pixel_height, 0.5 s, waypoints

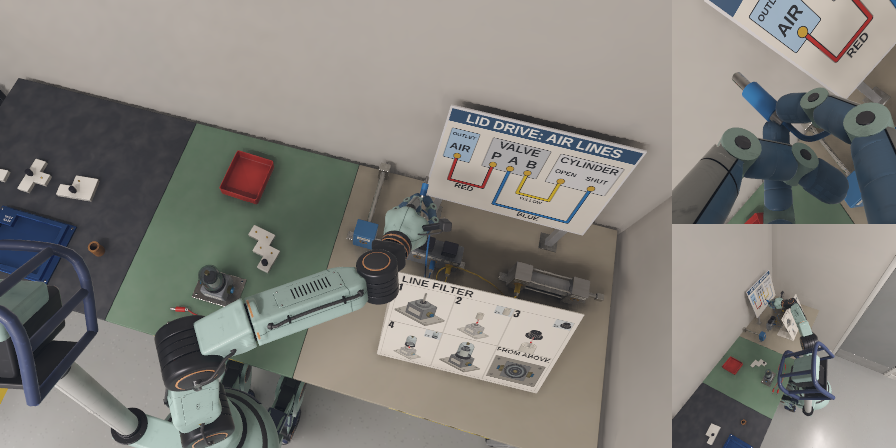R 177 993 467, 42 42 80, -1 89 -46, 16, tips 0 29 103, 9 -2 142, -10 0 143. Base. Camera 1408, 0 92 38, 100 0 0

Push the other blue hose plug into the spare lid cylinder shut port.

R430196458493498487497t500500500i483499490m518498490 B500500500
